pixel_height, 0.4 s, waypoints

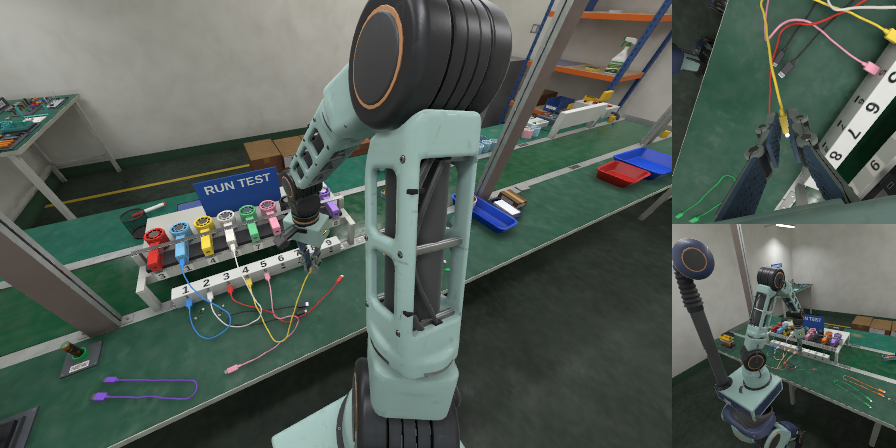R -70 561 445, 0 100 1, -92 0 39, 11. Base. Camera 716, 0 67 74, 100 0 0

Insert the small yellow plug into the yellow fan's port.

R253256187501446500489 B500500500
